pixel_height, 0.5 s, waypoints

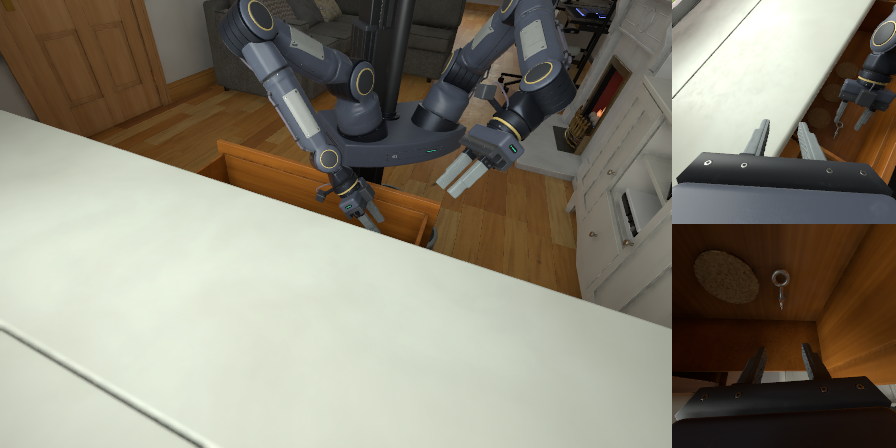R 144 565 644, 65 73 -21, 27 4 96, 50. L 234 338 506, -62 74 -28, -11 27 96, 40. Camera 694, 4 66 75, 100 -6 0

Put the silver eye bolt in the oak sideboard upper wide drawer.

R382190237505500517500 L449184356
